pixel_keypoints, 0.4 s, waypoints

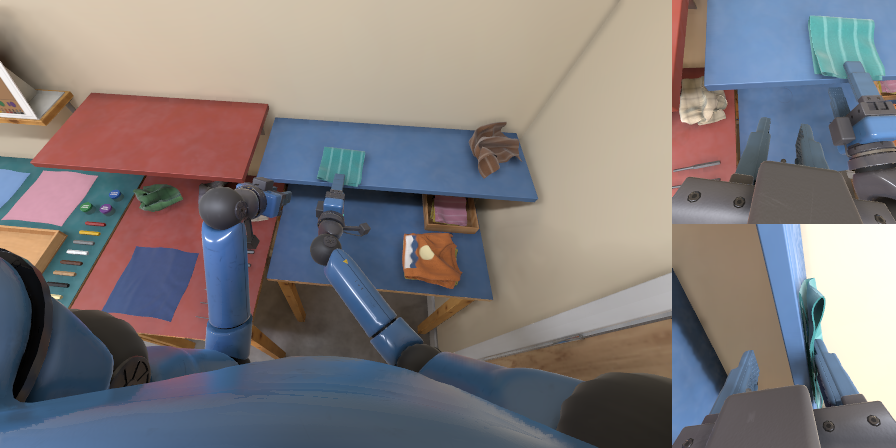R 9 -106 820, 15 -75 65, 3 -65 -76, 59. L -139 -72 706, 26 -20 94, 93 31 -19, 30. Base. Camera 1755, 0 -52 -86

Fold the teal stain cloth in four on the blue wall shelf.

R495496491500463489502436497 L418464500 B500500500
